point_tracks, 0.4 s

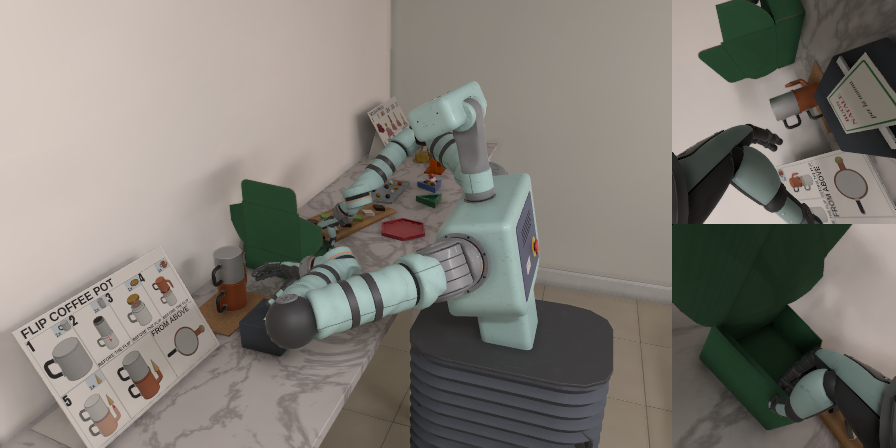R -31 72 1719, 0 94 35, -86 -18 47, 7, tips 13 30 104, 17 48 106, 4 49 105. L -168 151 1317, -84 54 -5, 36 48 -80, 81, tips 12 13 102, 18 -92 103, 3 -93 104. Base. Camera 832, -3 -91 -40
0: (324.8, 209.5, 1.676)
1: (328.7, 247.9, 1.712)
2: (321.1, 246.2, 1.725)
3: (0.013, 0.030, 0.104)
4: (0.017, 0.048, 0.106)
5: (0.004, 0.049, 0.105)
10: (305.9, 260.0, 1.323)
11: (268.0, 301.3, 1.277)
12: (256.8, 276.3, 1.357)
13: (0.012, 0.013, 0.102)
14: (0.018, -0.092, 0.103)
15: (0.003, -0.093, 0.104)
base: (0.000, 0.000, 0.000)

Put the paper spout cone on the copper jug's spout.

0: (323.7, 206.5, 1.698)
1: (327.2, 244.2, 1.736)
2: (321.1, 243.3, 1.743)
3: (0.013, 0.036, 0.102)
4: (0.017, 0.043, 0.104)
5: (0.004, 0.049, 0.104)
10: (306.0, 259.9, 1.323)
11: (268.1, 301.1, 1.277)
12: (256.9, 276.2, 1.357)
13: (0.013, 0.013, 0.102)
14: (0.018, -0.093, 0.102)
